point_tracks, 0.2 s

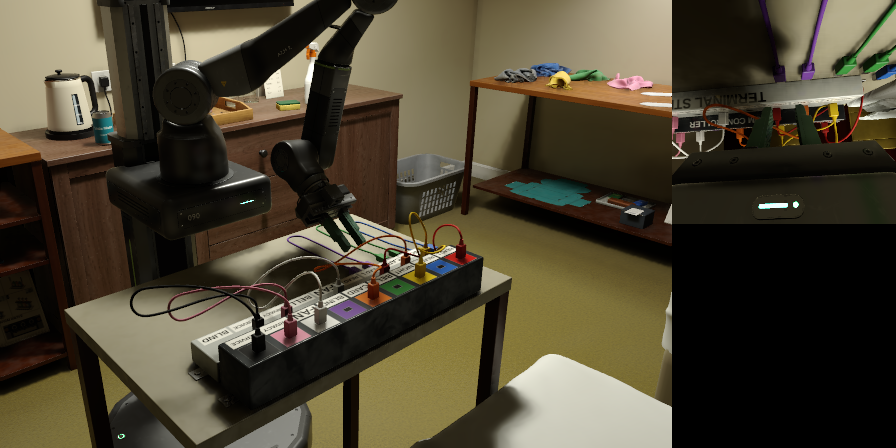R 32 36 1234, 54 76 -36, 76 -25 60, 28. Base. Camera 566, 0 -93 -38
0: (318.6, 195.2, 1.277)
1: (342.0, 244.5, 1.220)
2: (360.1, 237.9, 1.249)
base: (0.000, 0.000, 0.000)

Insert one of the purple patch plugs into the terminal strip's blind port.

0: (317.4, 210.2, 1.288)
1: (341.3, 259.6, 1.231)
2: (359.0, 252.7, 1.261)
